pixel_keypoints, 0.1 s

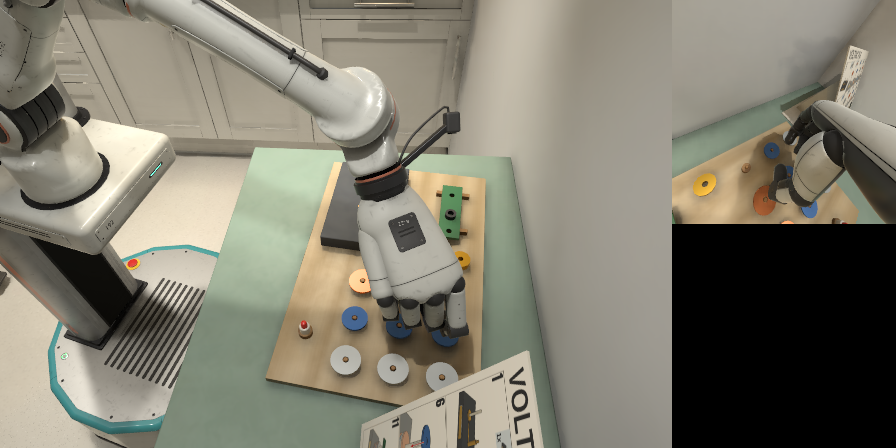R 135 111 672, 19 59 78, 31 72 -62, 25, tips 23 34 155, 23 99 157, 9 62 106, -14 57 94, -30 55 84. Camera 670, -5 -64 -77

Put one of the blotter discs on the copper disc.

R605584514602630509614666513t500500500i500500500m500500500r500500500l500501500
